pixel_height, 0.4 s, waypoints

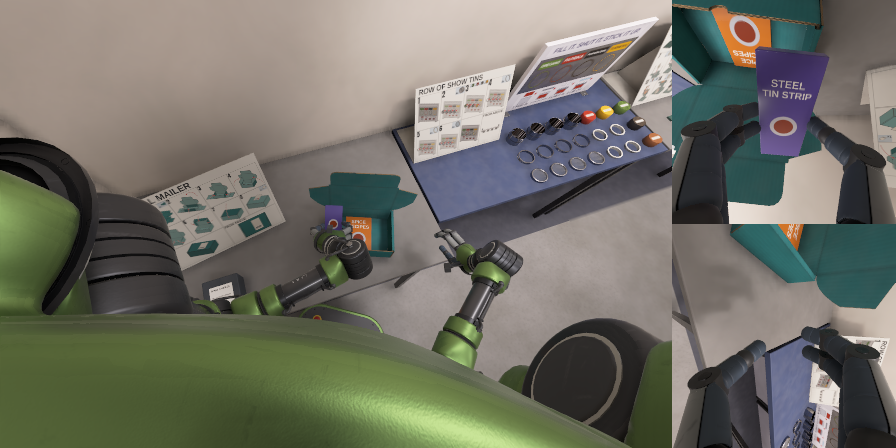R 351 860 294, -34 64 69, -28 -77 58, 39, tips 0 -29 145, 12 27 147, -12 27 146. L -10 805 325, 7 75 66, -100 4 6, 50, tips 0 34 145, 12 -33 147, -12 -33 147. Base. Camera 1002, 0 92 38, 100 0 0

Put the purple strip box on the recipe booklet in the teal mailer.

R441241142500500499501t500501500i500501500m500500500 L333230184498501500486t500485497i500512498m500512498 B500500500
